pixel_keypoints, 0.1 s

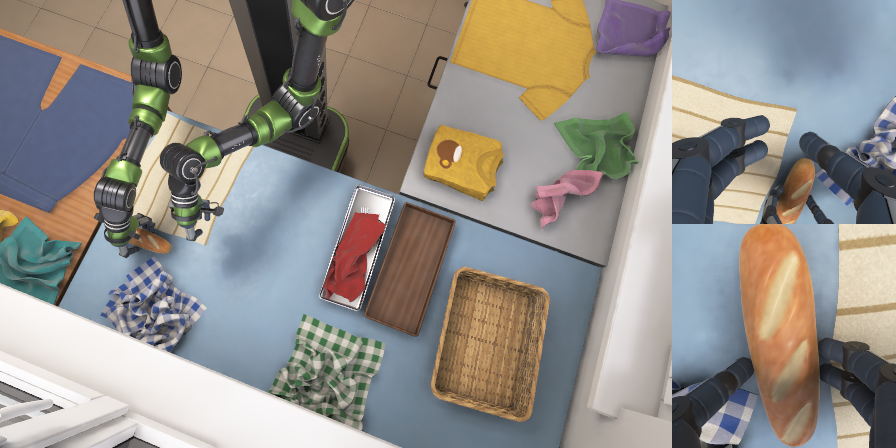R -566 42 1258, 0 23 97, 39 -90 21, 51, tips 0 -33 145, 12 36 147, -12 35 147. L -361 -1 1155, -4 31 95, -15 94 -31, 25, tips 0 22 145, 12 -20 147, -12 -20 147. Base. Camera 1268, 1 -23 -97

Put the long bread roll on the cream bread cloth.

R284504489300531492310504489t500508499i500493499m500493499 L352475500t500500500i500500500m500500499 B500500500
